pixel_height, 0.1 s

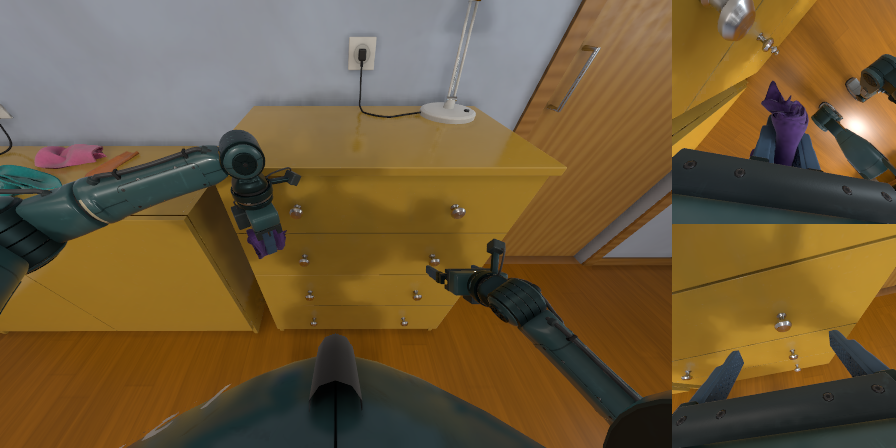R 305 488 346, 1 64 77, 100 -1 0, 108. L -146 368 329, 0 100 0, 51 0 -86, 17. Base. Head 0 43. Camera 628, 0 68 73, 100 0 0

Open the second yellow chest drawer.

R447268126500499500468 L268243260500500500497 B500500500 E500500
